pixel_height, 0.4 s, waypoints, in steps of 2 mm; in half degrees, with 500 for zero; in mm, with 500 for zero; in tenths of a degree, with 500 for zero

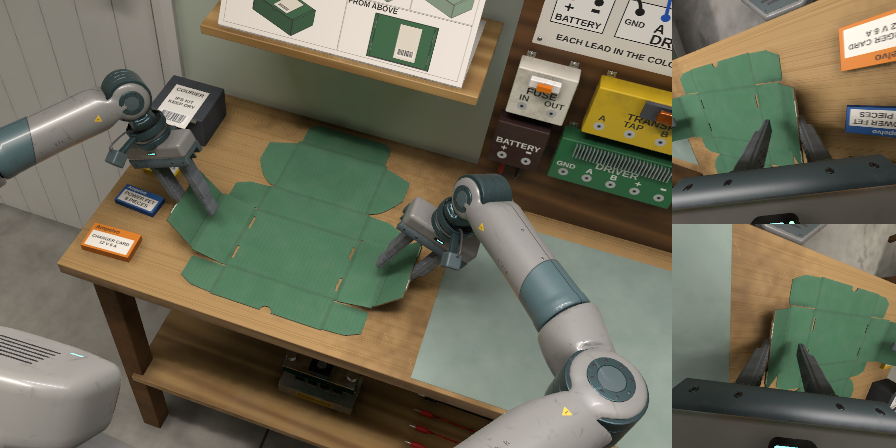R 158 1053 759, -39 91 14, -86 -41 30, 46. L -204 1053 886, 39 91 -14, -86 41 30, 45. Base. Camera 1869, 4 78 63, 100 -5 0

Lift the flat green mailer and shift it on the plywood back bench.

R397274397499500500490 L197212397500500500490 B500500500
